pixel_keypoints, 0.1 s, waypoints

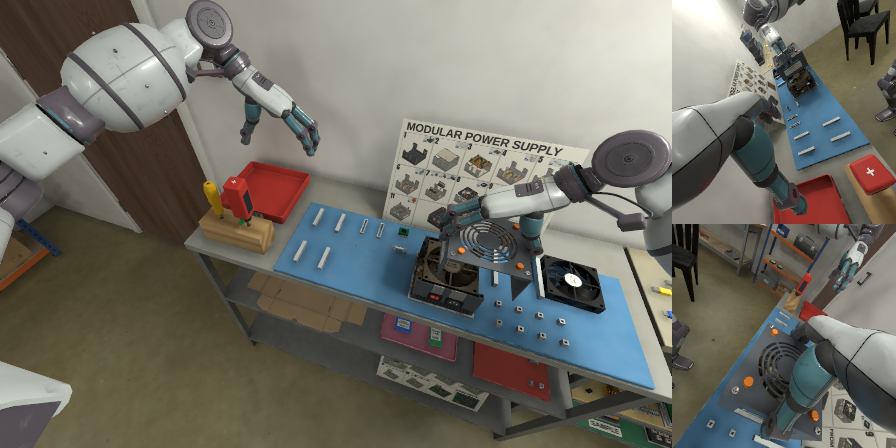R 307 42 598, -5 69 73, -95 -26 19, 119, tips 22 -25 145, 30 141 146, 6 140 148. L -139 -188 695, 0 65 76, -97 -18 15, 119, tips 21 24 146, 30 -141 147, 6 -141 148. Base. Head 14 48. Camera 1517, 0 -66 -75

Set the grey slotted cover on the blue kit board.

R729487445731563455655535462t499519506i499480506m500491502 L462323502439389501494399504t500502498i500502501m500502500 B500500500
